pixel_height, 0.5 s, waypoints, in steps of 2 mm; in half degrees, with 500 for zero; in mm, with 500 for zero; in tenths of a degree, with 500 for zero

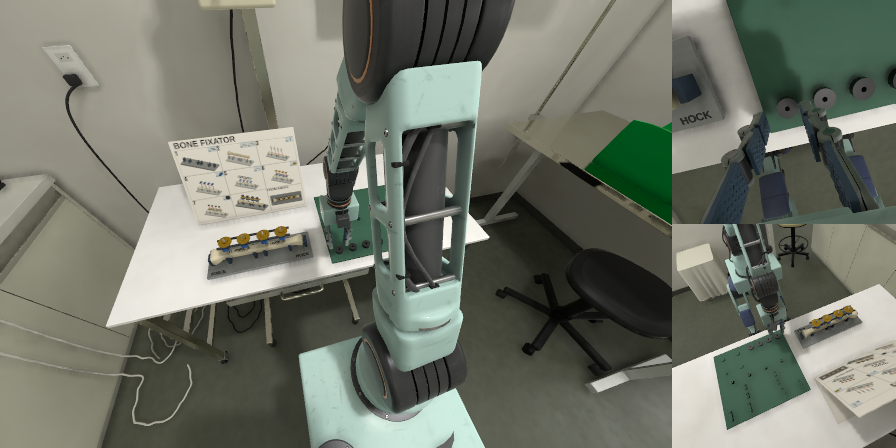R 7 590 426, 0 100 0, 97 0 25, 38. Base. Camera 1421, 0 76 64, 100 0 0

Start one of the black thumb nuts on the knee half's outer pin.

R339241414500500499500
